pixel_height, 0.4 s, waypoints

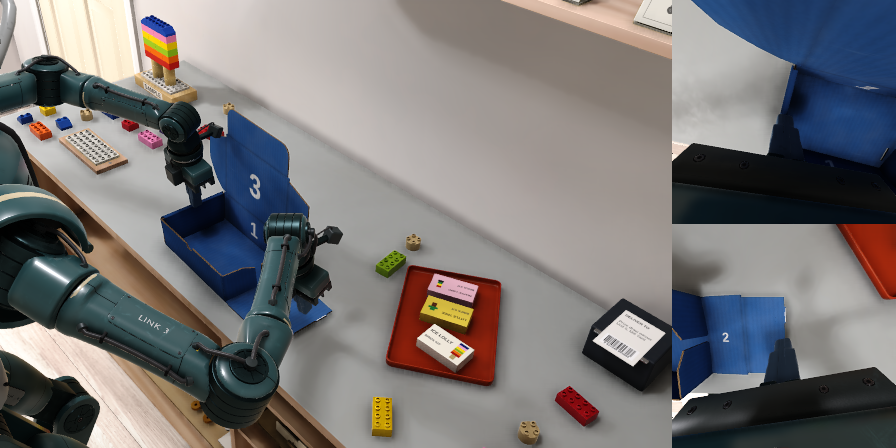R -27 887 911, 13 97 22, 79 3 -61, 0. L -266 867 1199, 3 99 17, 66 11 -75, 0. Base. Camera 954, 2 61 79, 100 -3 0

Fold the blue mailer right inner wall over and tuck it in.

R309326026502522500500 L195201080500500500500 B500500500
